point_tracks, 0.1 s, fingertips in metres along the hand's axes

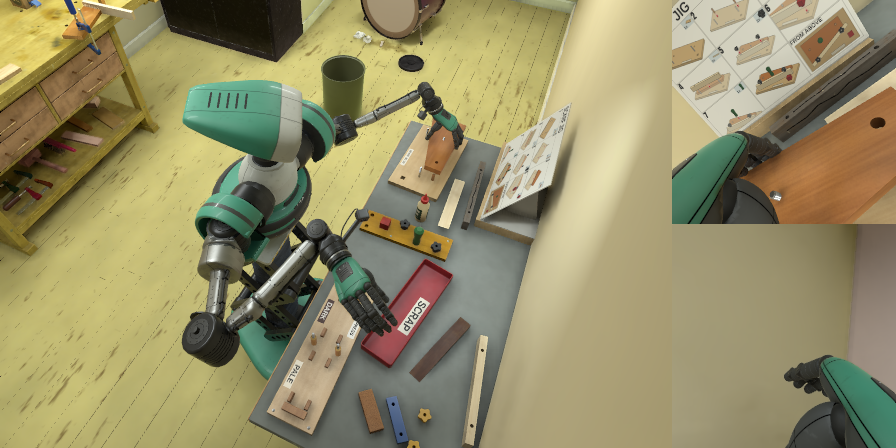R 107 179 978, 67 72 18, -1 25 -97, 96, tips 15 -12 123, 21 106 124, 4 106 125, -13 107 122, -28 104 102. L 411 -316 1806, -1 60 80, -93 -31 22, 96, tips 15 13 123, 21 -104 125, 4 -104 125, -13 -106 121, -27 -99 105. Base. Camera 1375, 0 -59 -81
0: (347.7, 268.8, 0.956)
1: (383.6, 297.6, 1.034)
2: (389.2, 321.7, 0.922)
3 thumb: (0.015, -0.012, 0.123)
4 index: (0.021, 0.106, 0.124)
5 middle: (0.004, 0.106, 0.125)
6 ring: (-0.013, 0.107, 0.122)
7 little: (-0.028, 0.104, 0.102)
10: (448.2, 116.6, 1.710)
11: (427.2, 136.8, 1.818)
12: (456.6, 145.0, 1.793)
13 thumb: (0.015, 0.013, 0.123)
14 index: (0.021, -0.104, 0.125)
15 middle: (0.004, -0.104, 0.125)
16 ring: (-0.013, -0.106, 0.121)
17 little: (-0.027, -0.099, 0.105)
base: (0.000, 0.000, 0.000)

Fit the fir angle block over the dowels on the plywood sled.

0: (347.6, 268.9, 0.956)
1: (383.5, 297.7, 1.034)
2: (389.1, 321.8, 0.922)
10: (446.7, 123.0, 1.732)
11: (427.1, 142.8, 1.841)
12: (453.9, 150.4, 1.817)
13 thumb: (0.013, -0.013, 0.127)
14 index: (0.020, -0.092, 0.128)
15 middle: (0.005, -0.094, 0.126)
16 ring: (-0.012, -0.099, 0.123)
17 little: (-0.027, -0.100, 0.105)
